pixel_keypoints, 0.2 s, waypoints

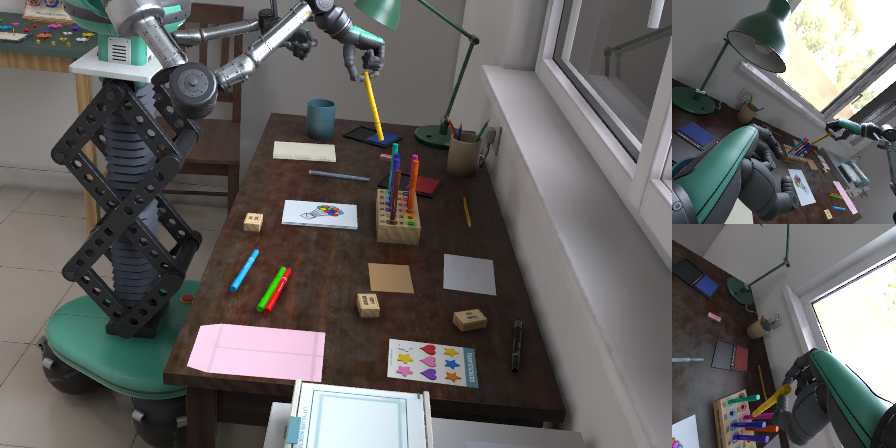R 74 -321 1734, 21 94 25, 79 -32 53, 2, tips 18 34 106, 18 57 108, 6 44 64, -9 41 57, -21 41 52. L -110 -480 2085, -7 58 -81, -100 -10 2, 14, tips 17 -26 107, 18 -67 108, 6 -44 74, -10 -40 66, -22 -39 59. Base. Camera 780, 8 -89 -44

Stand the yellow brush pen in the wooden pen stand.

R537201475543284479549282475t501508496i502490495m500501498r499501499l500500499 L464211500454235500463237500t500500500i500500500m500500500r500500500l500500500 B500500500
